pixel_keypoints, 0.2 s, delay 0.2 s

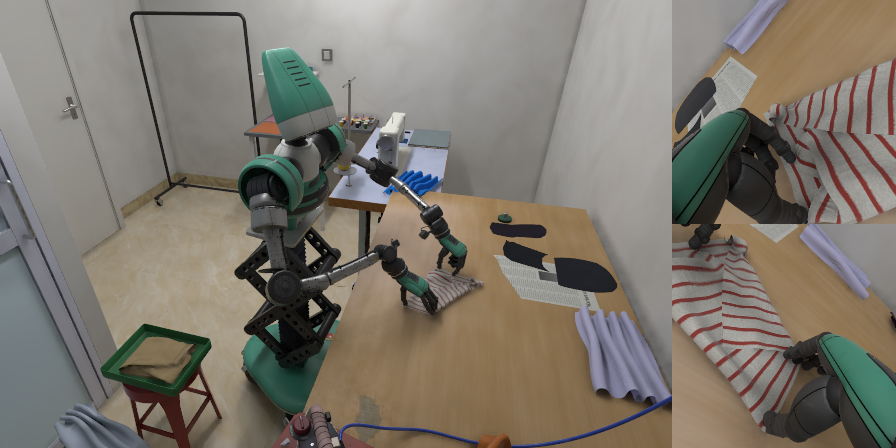R 260 261 1355, 3 86 51, 96 11 -24, 72, tips 15 16 124, 21 102 125, 4 104 126, -13 102 122, -27 98 106. L 420 170 1499, 2 87 49, -82 -27 51, 32, tips 10 2 124, 21 -57 125, 6 -33 91, -8 -30 82, -19 -32 77. Base. Camera 1731, -1 -86 -51

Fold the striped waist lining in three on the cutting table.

R580574501562614501593621500t501499500i500502499m500499500r500500500l500501499 L618527501608567499620572503t500500500i500500500m500500501r500500500l502500500 B500500500
